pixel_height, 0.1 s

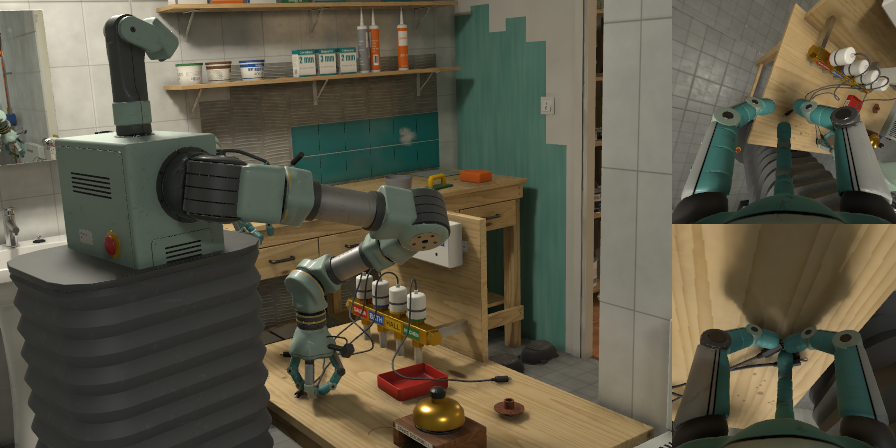R -78 657 1469, -1 100 1, -93 -1 -36, 10, tips 0 -15 132, 8 4 129, -12 9 129. L -203 402 1837, 49 87 4, 87 -49 -3, 25, tips 0 21 147, 18 -10 147, -18 -10 147. Base. Camera 662, -1 20 98, 100 6 0

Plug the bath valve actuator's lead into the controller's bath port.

R314385026499499499490t500506497i498499500m504495499 L262239247514547481499t500500500i500500500m500500500 B500500500
